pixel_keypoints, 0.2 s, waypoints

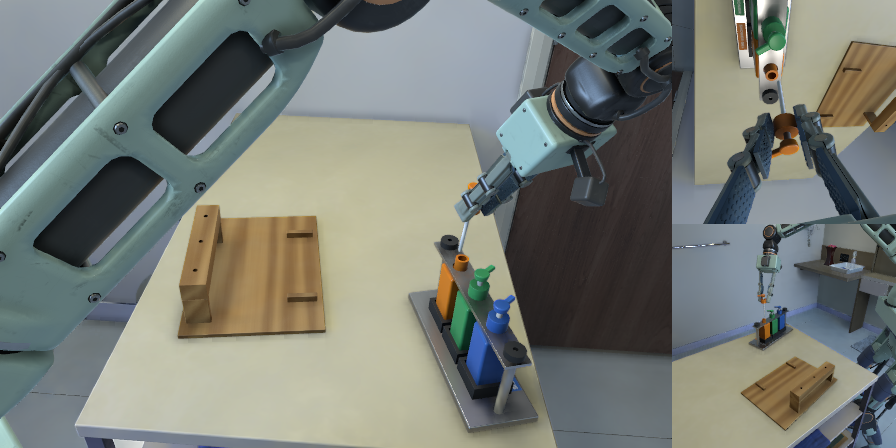R 184 -27 732, -31 46 83, -87 22 -44, 25. Base. Camera 623, 2 -82 -57

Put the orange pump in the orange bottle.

R697393505652466502633477508 B500500500
